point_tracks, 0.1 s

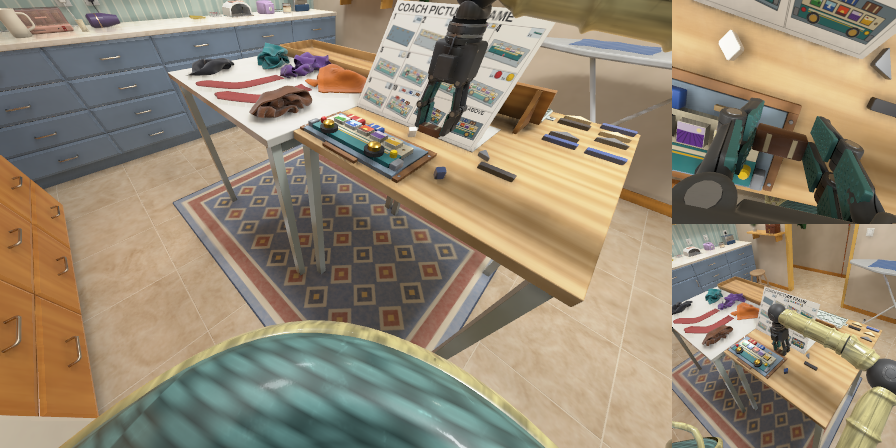R 234 -240 522, 0 68 74, 69 54 -49, 53. Base. Camera 1134, 0 -67 -74
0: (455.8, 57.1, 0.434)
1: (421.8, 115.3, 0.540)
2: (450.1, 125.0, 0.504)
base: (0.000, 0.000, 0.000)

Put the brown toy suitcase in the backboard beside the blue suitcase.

0: (428.5, 55.0, 0.461)
1: (402.8, 111.1, 0.566)
2: (424.7, 119.0, 0.535)
